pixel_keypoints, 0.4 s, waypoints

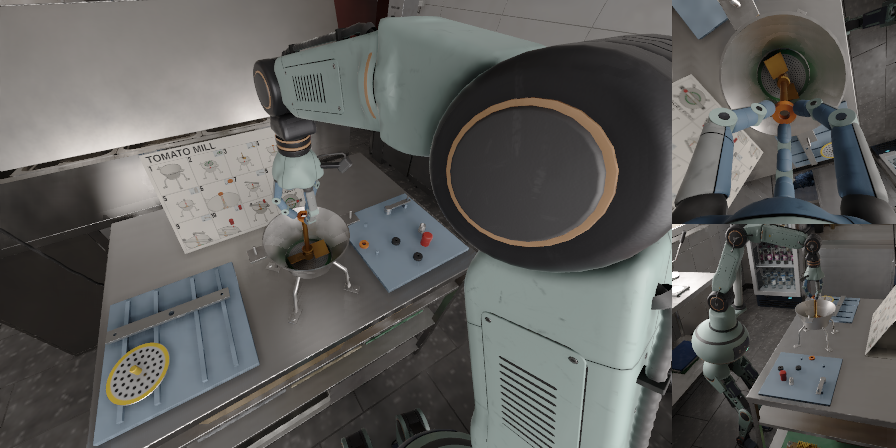R -71 -25 552, 1 71 70, -46 63 -63, 25, tips 0 -21 146, 18 10 146, -17 10 146. Base. Camera 632, 0 -70 -71

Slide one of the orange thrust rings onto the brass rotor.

R462435558472494541465507559t500503499i496498499m504498499
